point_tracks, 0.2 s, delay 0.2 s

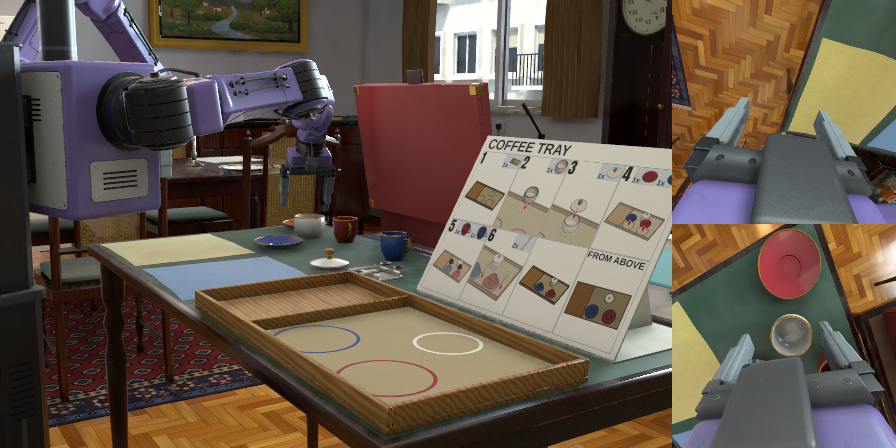R -72 -60 1838, -10 87 49, 96 -4 26, 94. L -426 -126 1854, 0 99 17, 58 14 -80, 94. Base. Camera 342, 0 -99 -17
0: (308.5, 151.0, 1.779)
1: (280.6, 198.3, 1.823)
2: (327.8, 196.8, 1.853)
10: (153.3, 118.7, 1.833)
11: (165.1, 171.7, 1.808)
12: (146.0, 167.8, 1.899)
base: (0.000, 0.000, 0.000)

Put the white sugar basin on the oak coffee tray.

0: (313.9, 160.0, 1.774)
1: (285.2, 205.6, 1.824)
2: (332.3, 203.8, 1.854)
10: (153.3, 118.8, 1.833)
11: (165.1, 171.8, 1.808)
12: (146.0, 167.8, 1.900)
